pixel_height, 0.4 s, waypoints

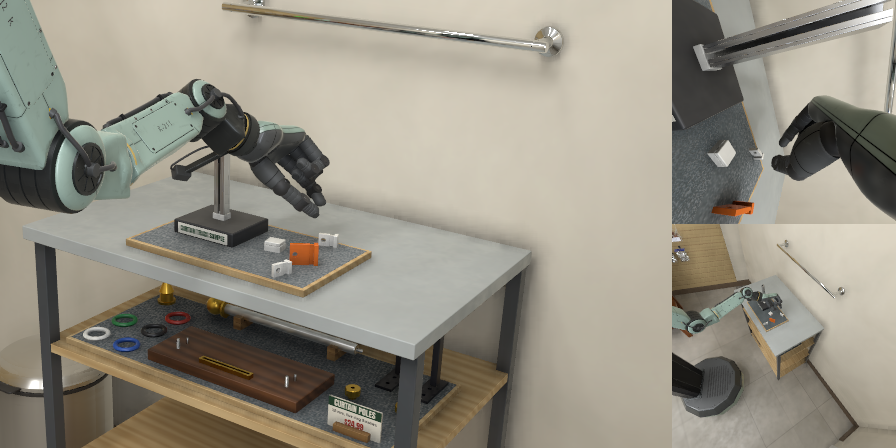R -13 464 1428, 67 74 -5, 25 -16 95, 8, tips 20 37 149, 21 75 150, 8 53 90, -14 48 80. Camera 551, 2 33 94, 100 -5 0

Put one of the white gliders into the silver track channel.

R321232033500499500501t500500500i500501501m500500501r500500500
